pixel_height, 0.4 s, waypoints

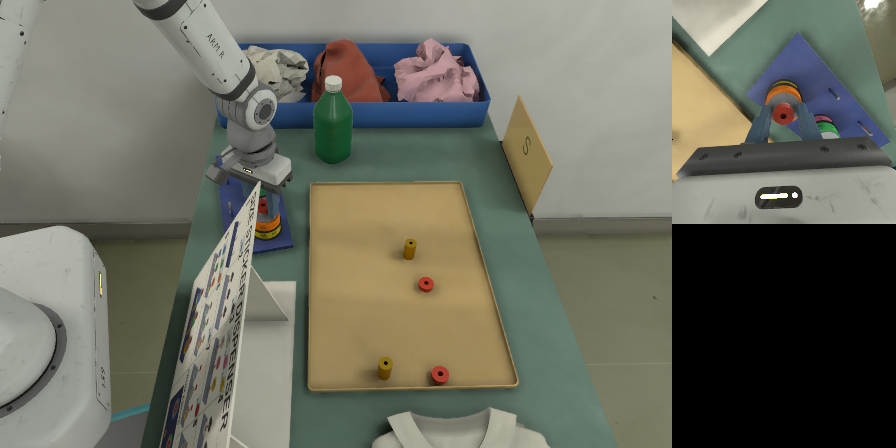R -126 646 614, 0 100 0, -88 0 48, 34. Base. Camera 720, 1 75 66, 100 -1 0

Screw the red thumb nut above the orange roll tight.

R262205075500454500486 B500500500
